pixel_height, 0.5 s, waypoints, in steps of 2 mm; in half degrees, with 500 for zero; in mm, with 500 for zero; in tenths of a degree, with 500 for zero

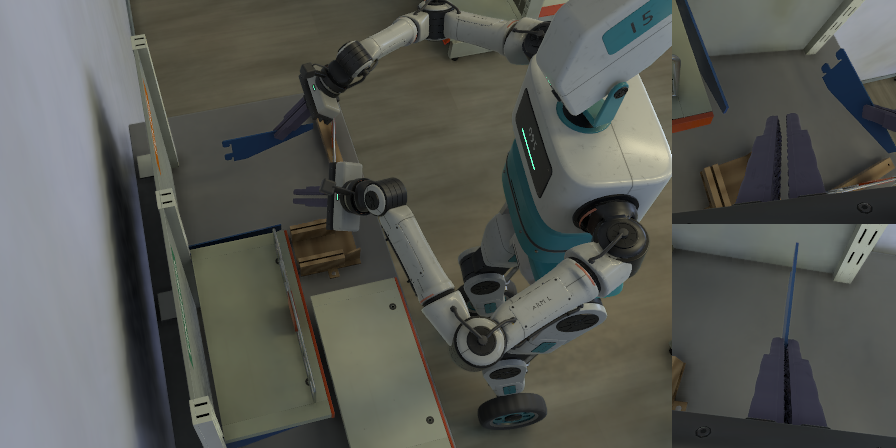R -98 1350 1074, -63 76 -17, -26 0 97, 2. L -43 1273 845, -61 67 43, 4 -52 85, 7. Base. Camera 2341, 2 85 52, 100 -2 0

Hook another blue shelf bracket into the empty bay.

R239093513500501501498 L352213520549512507540 B500500500
